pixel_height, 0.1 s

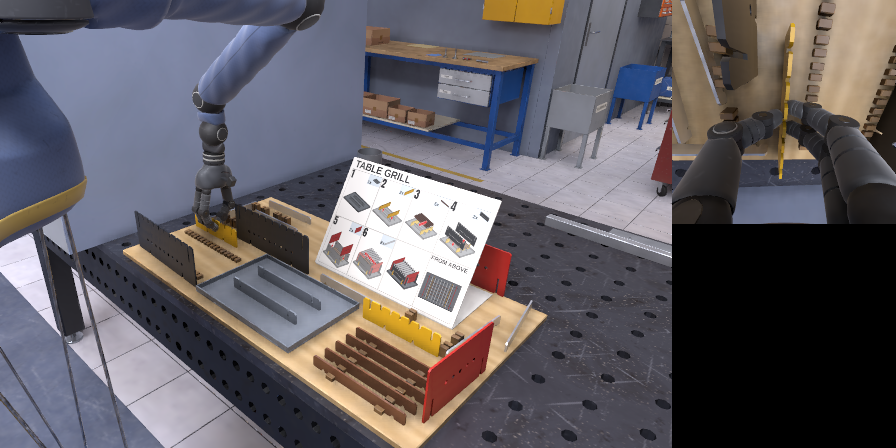R -337 663 1368, -5 100 -6, -67 -8 -73, 1, tips 0 -12 177, 15 11 179, -15 11 179. Base. Camera 725, 1 44 90, 100 -2 0

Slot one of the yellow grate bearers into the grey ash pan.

R214221061500500500499t500511495i500491496m500491496
